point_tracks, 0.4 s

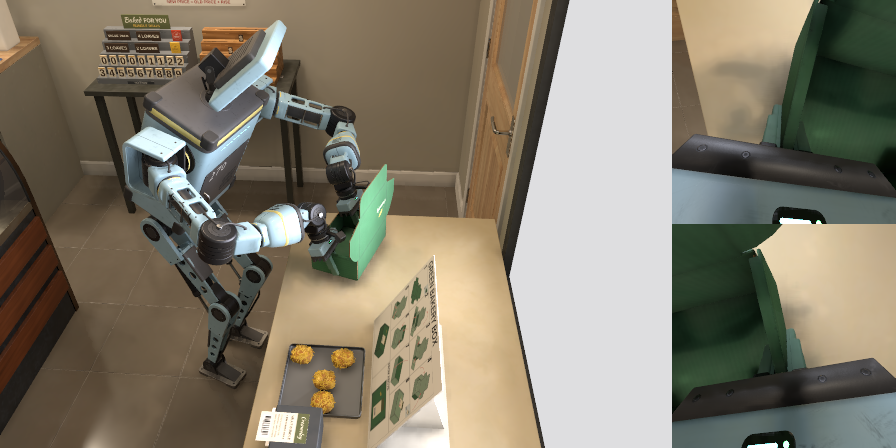R 1 141 1803, 36 82 44, -41 57 -71, 9. L 84 6 1978, 35 83 44, -42 56 -72, 9. Base. Camera 1259, -2 -79 -61
0: (320.8, 237.3, 1.750)
1: (337.2, 265.8, 1.814)
2: (333.3, 271.7, 1.793)
10: (347.5, 194.7, 1.925)
11: (358.0, 227.1, 1.967)
12: (361.3, 222.3, 1.988)
base: (0.000, 0.000, 0.000)

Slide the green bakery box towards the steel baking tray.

0: (320.4, 237.6, 1.749)
1: (336.6, 266.1, 1.813)
2: (333.3, 271.2, 1.795)
10: (347.5, 195.0, 1.925)
11: (358.2, 226.9, 1.969)
12: (361.0, 222.9, 1.987)
base: (-0.003, -0.014, 0.011)
